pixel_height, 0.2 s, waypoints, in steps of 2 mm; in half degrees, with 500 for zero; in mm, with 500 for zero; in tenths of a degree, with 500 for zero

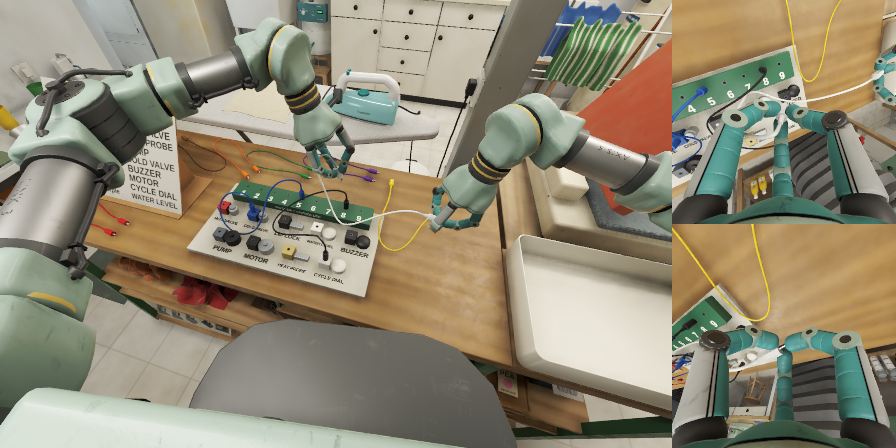R 221 454 364, -21 98 3, 22 8 -97, 10, tips 0 -15 132, 9 5 131, -11 7 132. L 1 385 461, 36 93 -4, 93 -36 -2, 7, tips 0 11 145, 13 -5 147, -6 -8 145. Base. Camera 1406, 0 78 63, 100 0 0

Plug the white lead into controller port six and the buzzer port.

R426207497506491529490t500505498i496498498m505495496 L318166495502493533515t500476484i466516474m526519476 B500500500
